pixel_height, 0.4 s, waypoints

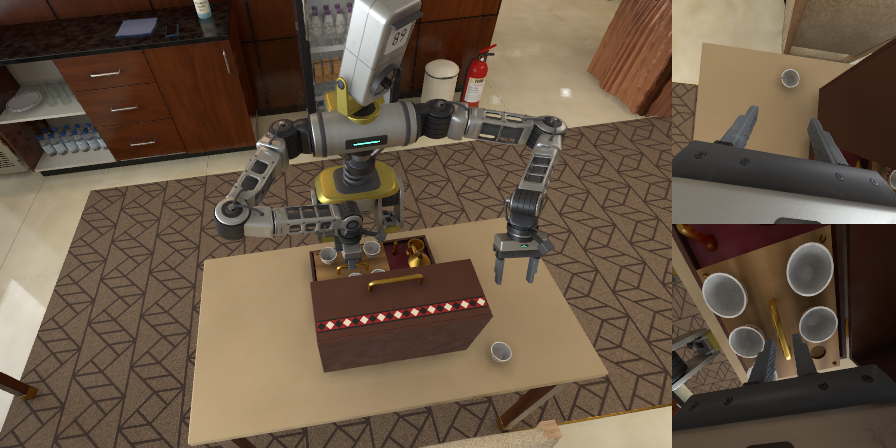R 1 960 650, 1 100 0, 11 0 -99, 24. L 418 875 527, 1 90 -44, -100 0 -3, 70. Base. Camera 1105, -4 77 64, 100 5 0

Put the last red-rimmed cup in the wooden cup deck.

R329269194498551482500 L506334103526521498500 B500500500
